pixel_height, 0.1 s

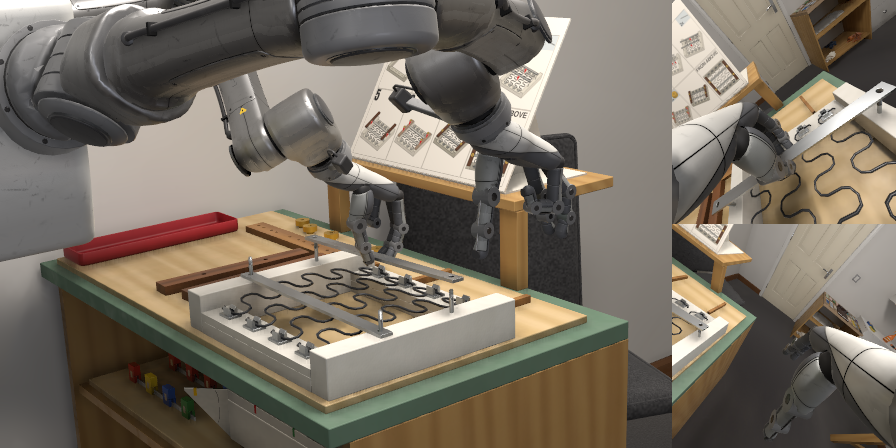R 186 357 1216, 0 100 0, 82 0 57, 104, tips 9 -10 133, 26 112 135, 7 113 135, -11 43 72. L 36 473 1553, -1 100 1, -82 0 -58, 15, tips 16 -36 134, 26 -67 135, 7 -67 136, -11 -46 60. Base. Camera 592, -1 26 96, 100 5 0

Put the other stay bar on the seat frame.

R515234235t500500500r500500501 L376256114502500501485t502483494i499508497m499509496r500501501 B500500500
